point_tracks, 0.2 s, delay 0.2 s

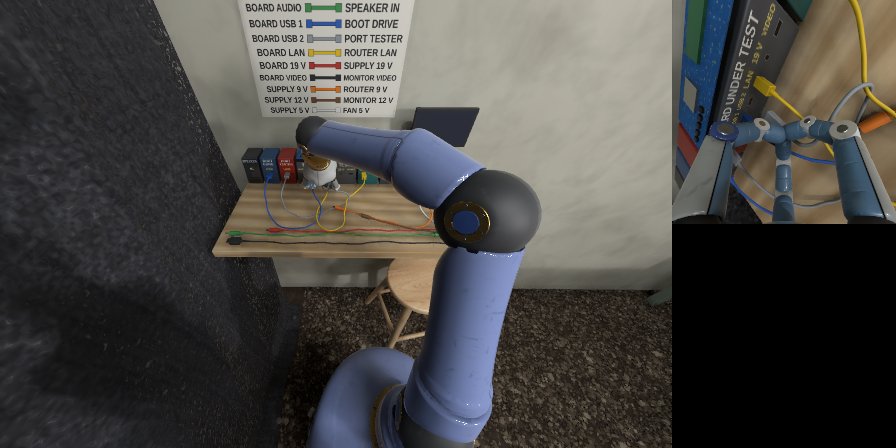R -42 -126 689, 0 18 98, -8 98 -18, 0, tips 0 -6 131, 8 4 133, -8 4 133. Base. Head 0 44. Camera 440, 0 -72 -69
0: (318.5, 164.8, 0.571)
1: (321.7, 178.8, 0.691)
2: (321.1, 185.0, 0.687)
3: (0.000, -0.006, 0.131)
4: (0.008, 0.004, 0.133)
5: (-0.008, 0.004, 0.133)
base: (0.000, 0.000, 0.000)
head: (-0.001, 0.767)

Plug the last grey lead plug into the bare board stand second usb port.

0: (318.5, 166.2, 0.591)
1: (320.7, 179.1, 0.711)
2: (320.3, 185.1, 0.707)
3: (0.000, 0.001, 0.125)
4: (-0.007, -0.004, 0.121)
5: (0.006, -0.004, 0.121)
